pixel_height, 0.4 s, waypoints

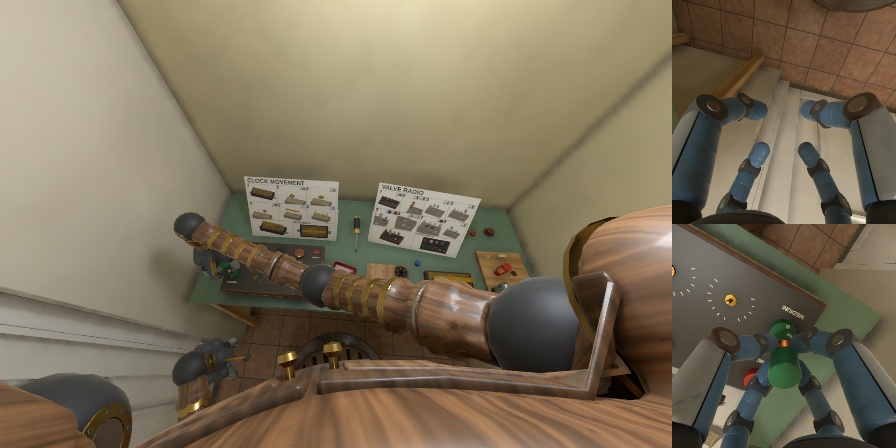R -424 834 340, -2 100 -3, -93 -1 36, 26, tips 0 -23 178, 23 0 178, 0 22 177, -23 0 177. L -415 956 35, -18 98 12, 78 22 -59, 59, tips 0 40 179, 39 0 179, 0 -39 179, -39 0 179. Base. Camera 991, 0 84 54, 100 0 0

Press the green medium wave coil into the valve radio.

R227266150500500500485t500515491i478500488m500479489r521500489 L220357035500500500501t500500500i500500501m500500500r500500500 B500500500
